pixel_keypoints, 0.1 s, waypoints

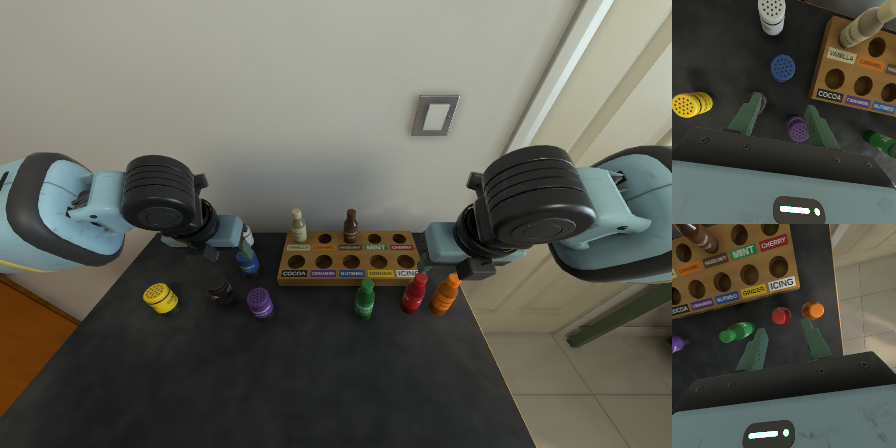R 181 74 392, 0 48 88, 100 0 0, 48. L -215 61 459, 0 47 88, 100 0 0, 61. Base. Head 0 42. Camera 1352, 0 -74 -67

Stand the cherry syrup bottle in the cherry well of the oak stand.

R631545527577580521615580521 L332525440393562455351561453 B501500500 E504499
